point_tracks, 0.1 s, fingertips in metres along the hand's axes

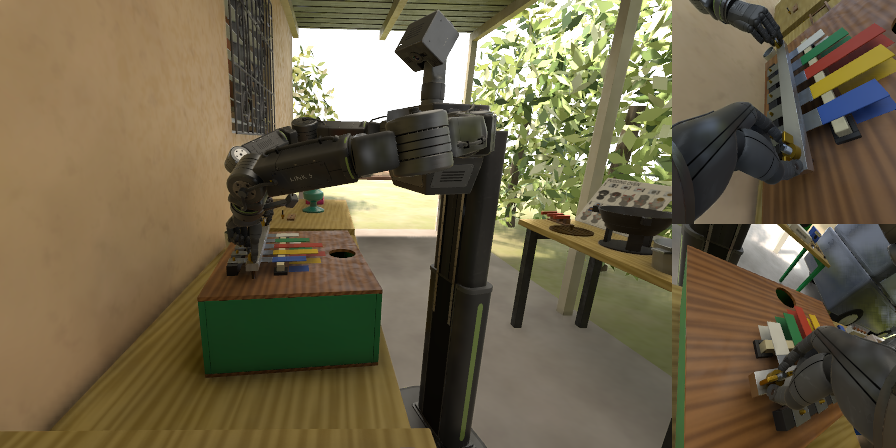R -221 -11 995, -2 97 26, 79 17 -59, 10, tips 13 23 104, 13 55 105, 6 37 62, -8 33 55, -18 33 50. L -185 67 709, -1 97 24, 44 22 -87, 11, tips 15 -23 105, 12 -56 105, 5 -36 62, -8 -34 55, -18 -33 50. Base. Camera 1318, 2 -97 -25
0: (261.4, 180.5, 0.964)
1: (259.9, 218.7, 1.003)
2: (266.3, 220.3, 0.986)
3 thumb: (0.013, 0.023, 0.104)
4 index: (0.013, 0.055, 0.105)
5 middle: (0.006, 0.037, 0.062)
6 ring: (-0.008, 0.033, 0.055)
7 little: (-0.018, 0.033, 0.050)
10: (247.8, 199.5, 0.680)
11: (252.1, 255.8, 0.695)
12: (249.1, 251.6, 0.722)
13 thumb: (0.015, -0.023, 0.105)
14 index: (0.012, -0.056, 0.105)
15 middle: (0.005, -0.036, 0.062)
16 ring: (-0.008, -0.034, 0.055)
17 little: (-0.018, -0.033, 0.050)
base: (0.000, 0.000, 0.000)

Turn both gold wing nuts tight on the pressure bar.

0: (261.6, 180.6, 0.965)
1: (262.2, 218.8, 1.005)
2: (263.8, 220.4, 0.987)
3 thumb: (0.014, 0.031, 0.102)
4 index: (0.014, 0.047, 0.103)
5 middle: (0.006, 0.037, 0.060)
6 ring: (-0.008, 0.033, 0.054)
7 little: (-0.018, 0.033, 0.048)
10: (247.6, 198.4, 0.680)
11: (250.1, 254.7, 0.696)
12: (250.9, 250.1, 0.725)
13 thumb: (0.010, -0.023, 0.104)
14 index: (0.013, -0.055, 0.105)
17 little: (-0.017, -0.033, 0.050)
